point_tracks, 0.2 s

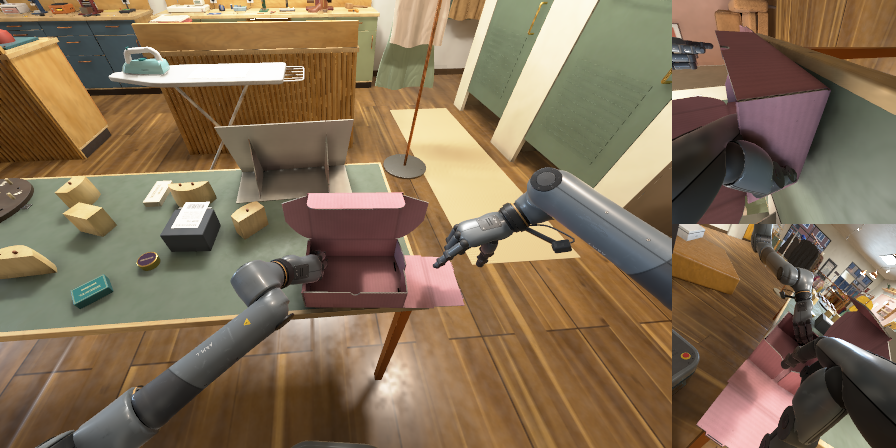R 291 88 629, -15 69 71, -99 -8 -13, 68, tips 17 -11 122, 29 102 125, 6 44 75, -13 40 66. L -81 110 721, -14 -11 98, -99 -1 -14, 4, tips 21 -46 123, 25 -67 123, 6 -67 123, -14 -66 120. Base. Head 3 46. Camera 626, 0 -70 -72
0: (484.9, 225.4, 0.544)
1: (474.3, 261.2, 0.634)
2: (440.0, 258.9, 0.623)
3: (0.017, -0.011, 0.122)
4: (0.029, 0.102, 0.125)
5: (0.006, 0.044, 0.075)
6: (-0.013, 0.040, 0.066)
10: (306.6, 277.3, 0.603)
11: (300.7, 263.4, 0.719)
12: (309.6, 263.3, 0.723)
13: (0.021, -0.046, 0.123)
14: (0.025, -0.067, 0.123)
15: (0.006, -0.067, 0.123)
16: (-0.014, -0.066, 0.120)
base: (0.000, 0.000, 0.000)
head: (0.050, 0.798)

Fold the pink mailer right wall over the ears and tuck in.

0: (491.3, 234.1, 0.553)
1: (472.2, 268.4, 0.642)
2: (445.8, 264.7, 0.630)
3: (0.017, -0.002, 0.124)
4: (0.028, 0.088, 0.123)
10: (305.9, 280.6, 0.609)
11: (301.0, 264.7, 0.725)
12: (308.3, 264.6, 0.728)
13: (0.021, -0.072, 0.110)
14: (0.024, -0.057, 0.121)
15: (0.006, -0.064, 0.122)
16: (-0.014, -0.064, 0.120)
